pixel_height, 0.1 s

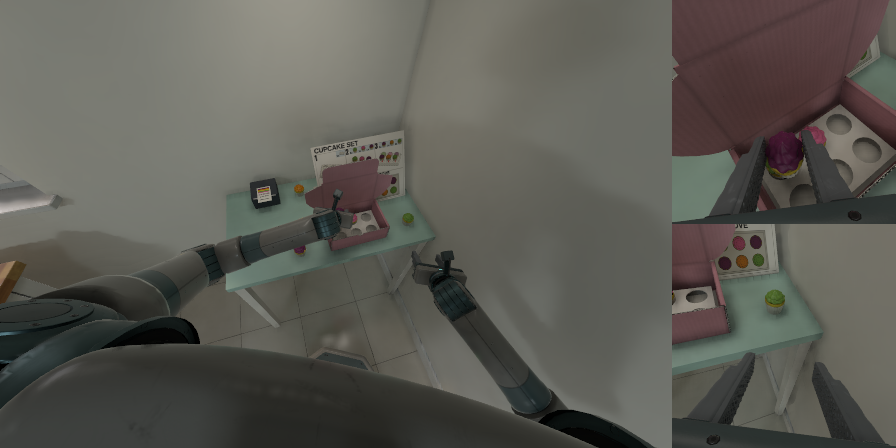R 307 690 351, 14 64 75, 98 0 -18, 69. L 14 684 545, 17 68 72, 98 0 -22, 41. Base. Head 11 54. Camera 826, 0 82 58, 100 0 0

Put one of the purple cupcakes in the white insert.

R425256136 L354206141500480500499 B500500500 E499500
